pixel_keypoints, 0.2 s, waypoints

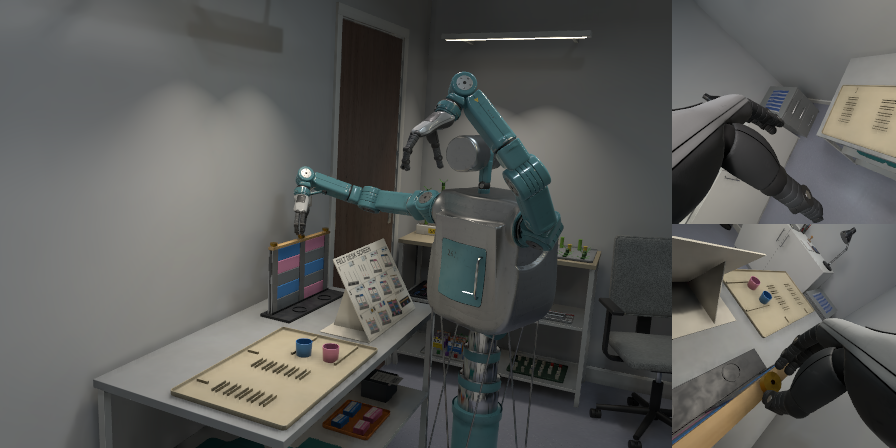R -132 25 2300, -3 98 19, -15 18 -97, 32, tips 15 24 124, 21 69 125, 4 73 125. L 223 -153 1532, -3 98 19, 84 -7 53, 96, tips 15 12 123, 21 -106 124, 4 -106 125. Base. Camera 750, 4 -98 -18

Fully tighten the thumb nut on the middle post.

R466465500468508502462513498t500497501i500503501m500499500 L588339500 B500500500
